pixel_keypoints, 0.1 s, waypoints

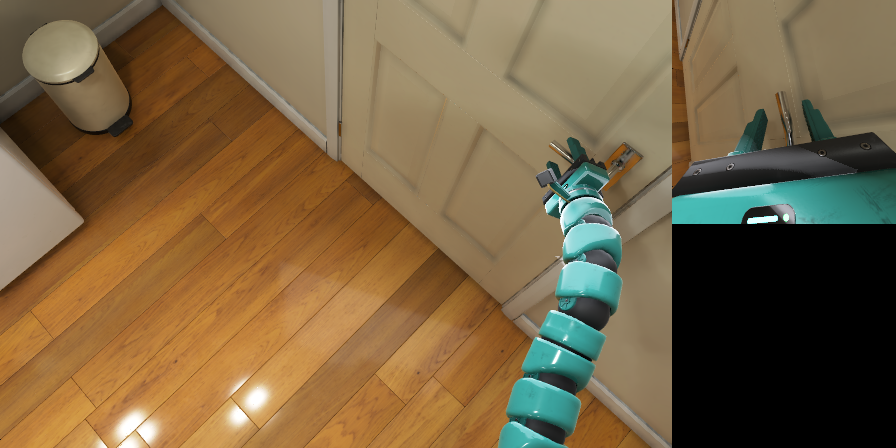R 421 -126 1092, 7 -68 73, 39 -66 -65, 50. Camera 2007, 0 -35 -94

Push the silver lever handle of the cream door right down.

R735446519712405516735364515
